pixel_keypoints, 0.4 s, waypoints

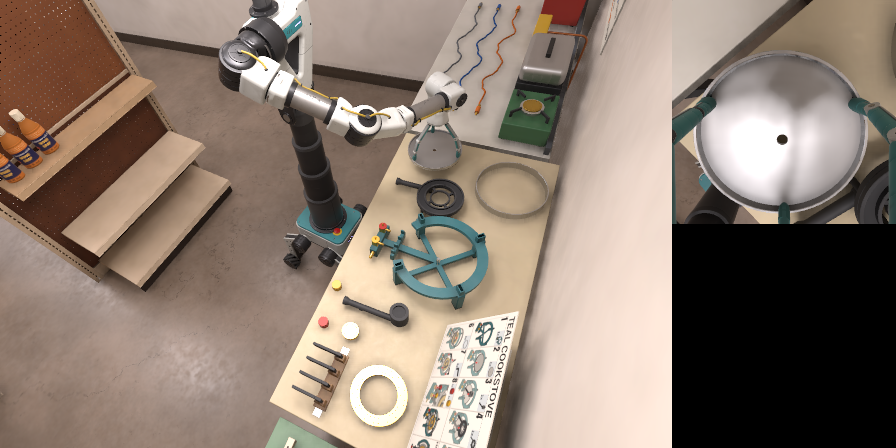R 392 -300 1544, 15 56 82, -5 83 -56, 175, tips 0 -97 198, 81 46 199, -82 47 198. Base. Camera 1222, -14 -56 -82

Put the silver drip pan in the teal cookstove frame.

R601339434596350441601405436t500472487i541529472m459524473 B500500500
